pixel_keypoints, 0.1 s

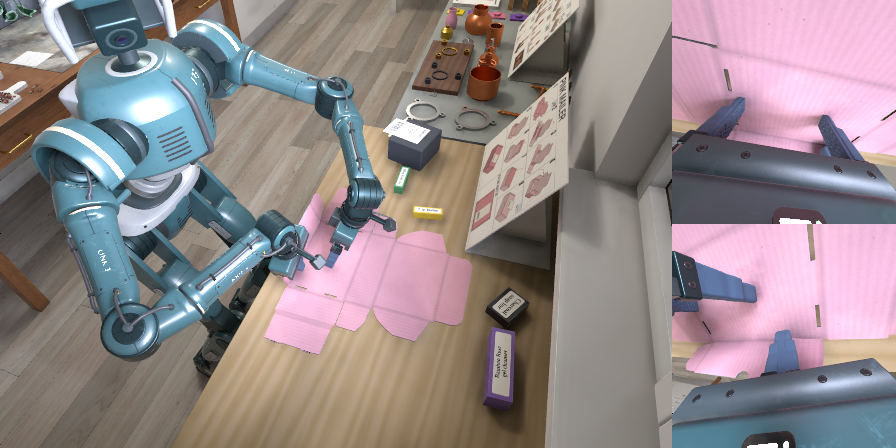R -86 97 1047, 15 42 90, -31 88 -36, 0. L 6 53 1094, -26 55 79, -36 70 -61, 103. Base. Camera 862, -5 -67 -74

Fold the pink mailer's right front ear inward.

R460539482473559485469575483 L513495514491567511509509514 B500500500
